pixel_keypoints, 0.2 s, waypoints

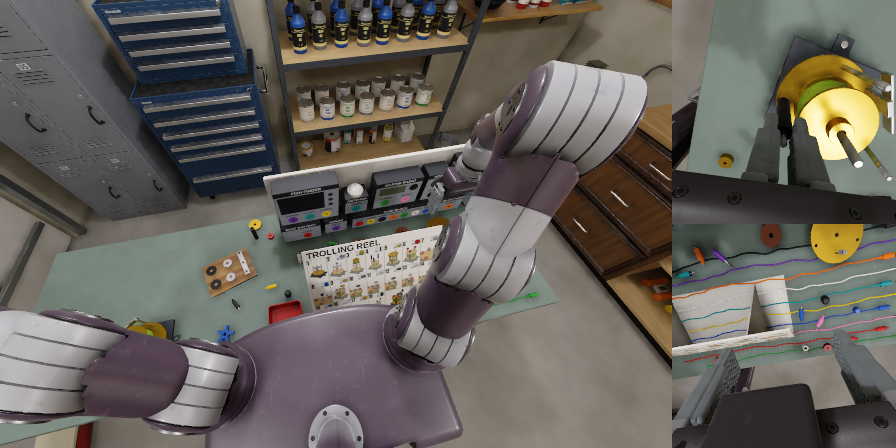R 305 -53 680, 0 54 84, 98 -18 12, 94. L -566 364 695, -1 55 84, -39 -77 50, 14. Base. Camera 895, 0 -54 -84

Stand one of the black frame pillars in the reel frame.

R631421500592474500631463500 L261688504296689499295701509 B500500500
